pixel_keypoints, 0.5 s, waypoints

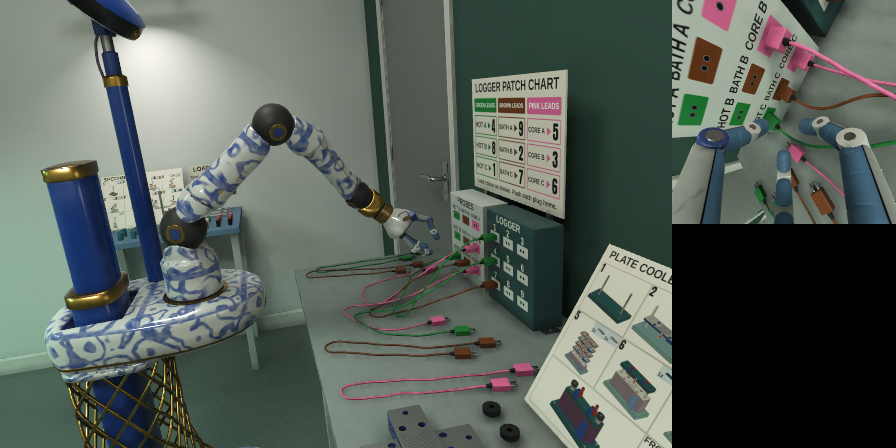R 264 57 1366, 81 54 20, -58 80 17, 40, tips 0 -28 147, 24 14 147, -25 14 147. Base. Camera 547, -10 -96 -26

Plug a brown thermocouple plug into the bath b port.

R532505599569527589559546590t500500500i501500500m500500500 B500500500
